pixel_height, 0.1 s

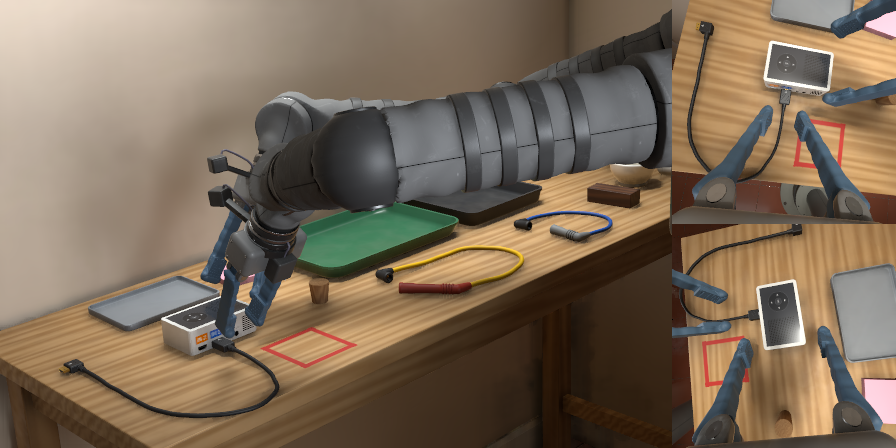R -184 593 1548, -36 87 -34, -68 1 73, 103. L -167 599 1424, -34 87 36, 73 0 68, 36. Camera 663, -2 31 95, 100 6 0

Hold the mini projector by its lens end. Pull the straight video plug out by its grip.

R234282069500500501500 L240317064
